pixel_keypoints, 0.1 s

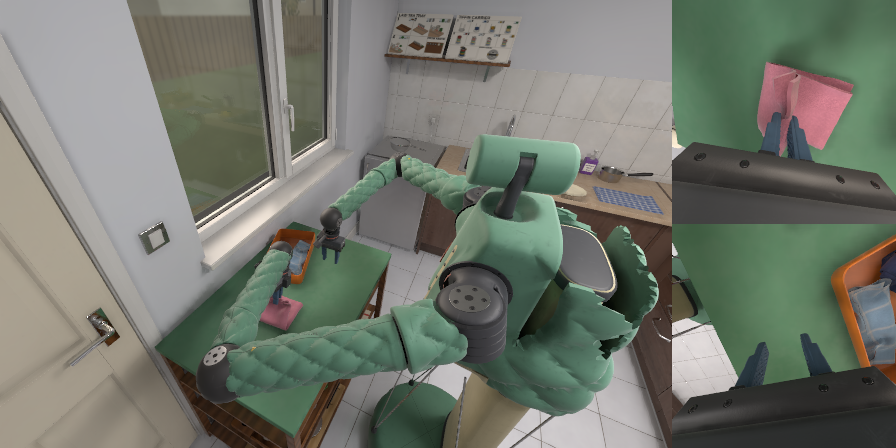R -24 149 1290, -2 82 58, -91 -26 33, 46. L -232 299 1181, -14 93 35, 37 -28 89, 11. Base. Camera 1824, 2 -81 -58

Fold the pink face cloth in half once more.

R494517500500553500487547500 L447567524445606513443608522 B500500500
